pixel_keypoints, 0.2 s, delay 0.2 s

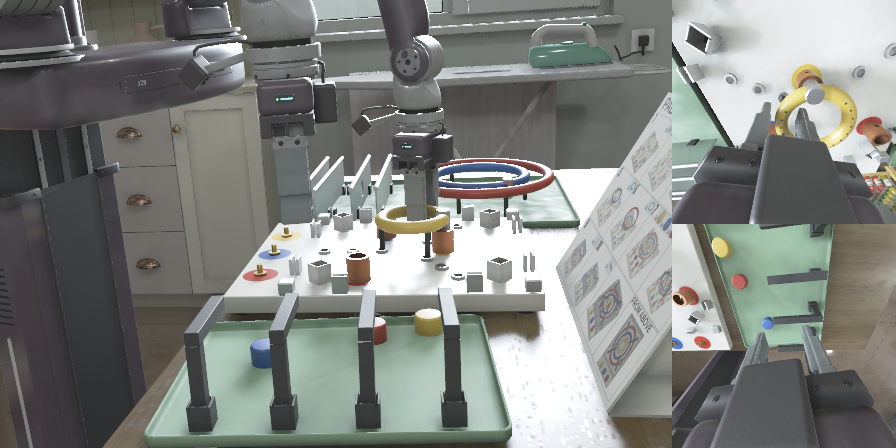R -38 -21 732, 7 96 28, 2 28 -96, 50. L 130 -19 1119, 7 96 28, -48 28 -83, 37. Base. Camera 383, -7 -96 -28

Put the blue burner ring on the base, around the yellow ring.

R449283500461454500459481500 L582341497578467497592453497 B500500500
